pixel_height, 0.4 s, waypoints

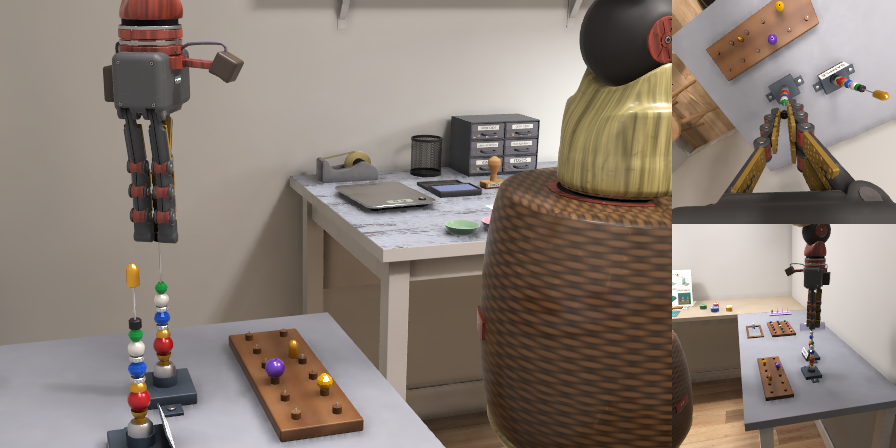R -184 252 942, 0 100 0, -16 0 -99, 10. Camera 449, 0 26 97, 100 -1 0

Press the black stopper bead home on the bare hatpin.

R160258157500500500490
